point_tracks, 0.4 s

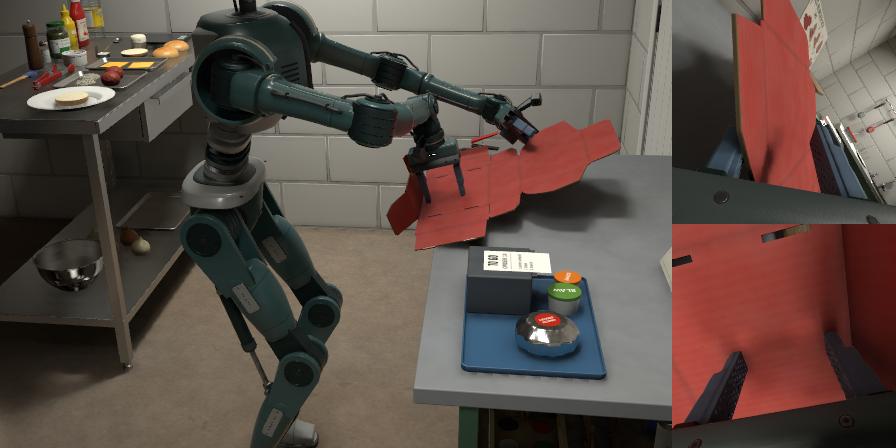R 251 -70 1938, 29 89 35, -94 20 27, 70. L 481 -202 2003, 32 44 -84, -70 -48 -52, 50. Base. Camera 757, -4 -91 -41
0: (430.6, 144.7, 1.896)
1: (462.9, 188.6, 1.926)
2: (425.0, 196.9, 1.950)
10: (511.9, 121.1, 2.104)
11: (528.5, 130.3, 1.985)
12: (545.4, 146.0, 2.021)
base: (0.000, 0.000, 0.000)

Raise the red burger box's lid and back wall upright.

0: (445.0, 146.7, 1.892)
1: (465.3, 196.1, 1.933)
2: (426.1, 196.0, 1.949)
10: (508.5, 116.9, 2.108)
11: (516.0, 129.1, 1.993)
12: (534.6, 141.2, 2.016)
